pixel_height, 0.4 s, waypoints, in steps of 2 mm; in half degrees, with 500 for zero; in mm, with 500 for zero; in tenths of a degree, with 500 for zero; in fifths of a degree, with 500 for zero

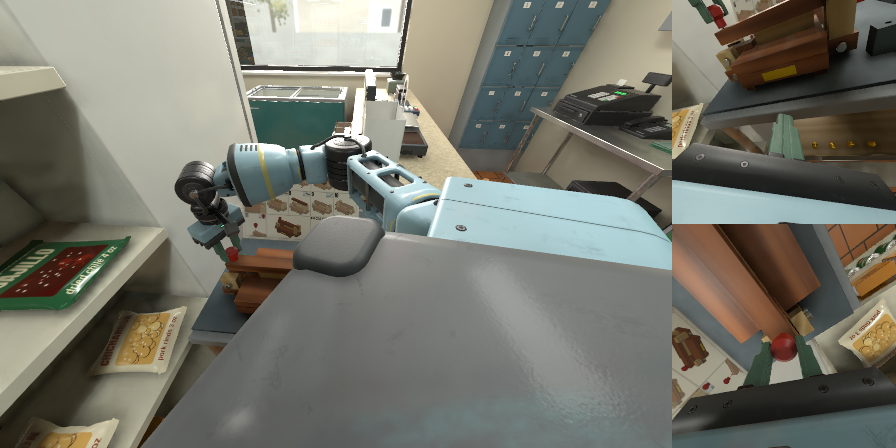R -276 445 394, 0 100 0, -48 0 -88, 32. L -160 571 162, -13 37 92, 86 50 -8, 0. Base. Head -62 41. Camera 1421, 0 66 75, 100 0 0

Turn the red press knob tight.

R230251488500578500468 L263367425499499500500 B499500500
